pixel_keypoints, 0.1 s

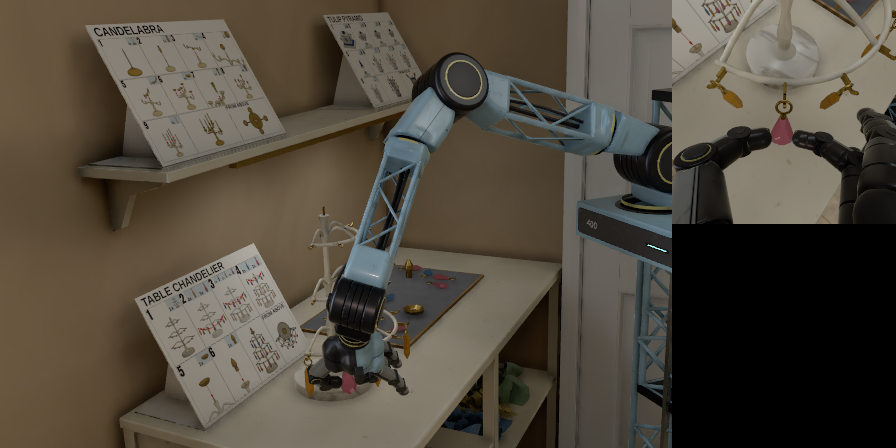R 27 313 1517, -3 63 77, 98 -11 13, 24, tips 0 -27 158, 30 102 173, 0 20 161, -30 102 172. Base. Camera 788, -5 -97 -26

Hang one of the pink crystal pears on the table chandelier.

R516689500501737500524731500t500497500i500500500m500503500r500500500 B500500500
